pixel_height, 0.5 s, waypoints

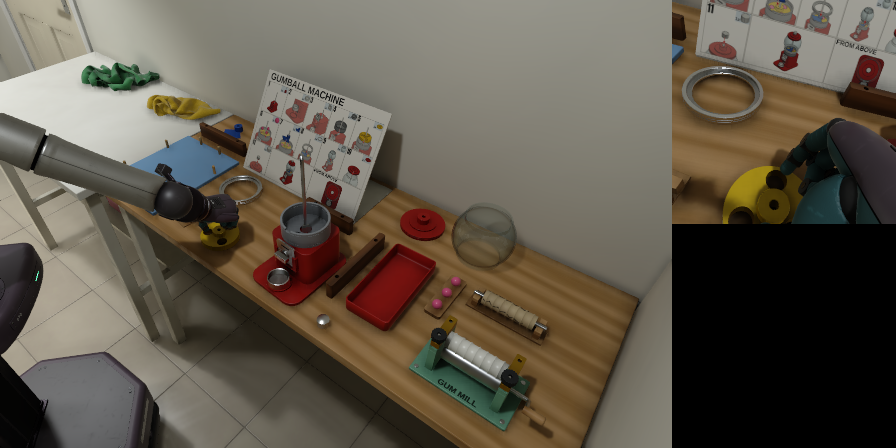R -295 768 860, -24 93 29, 77 0 64, 30, tips 15 15 125, 15 78 126, 7 43 74, -10 41 66, -21 39 59. Base. Camera 823, 0 67 74, 100 0 0

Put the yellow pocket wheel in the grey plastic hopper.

R218228031t500500500i500500500m500500501r500500501l500500500 B500500500
